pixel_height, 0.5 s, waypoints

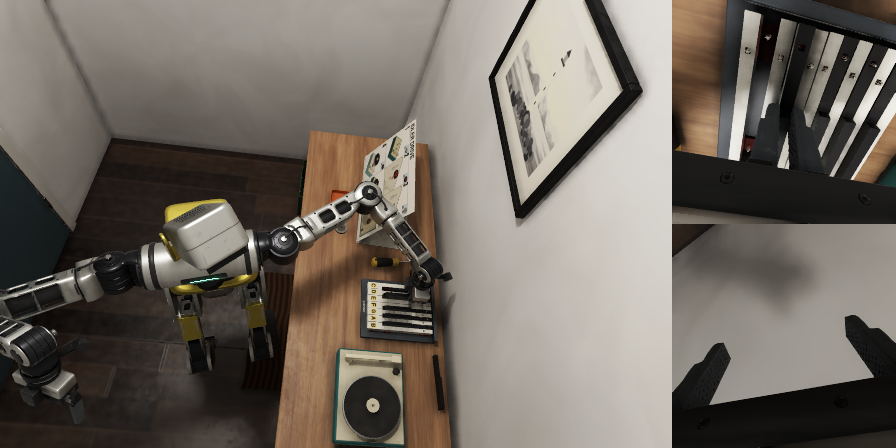R -505 1089 135, -6 91 -42, 95 -9 -31, 110. L 409 1330 532, 0 100 0, -5 0 -100, 10. Base. Camera 1404, 10 85 51, 99 -11 0

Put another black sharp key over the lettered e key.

R054407315 L409296058500500500490 B500500500
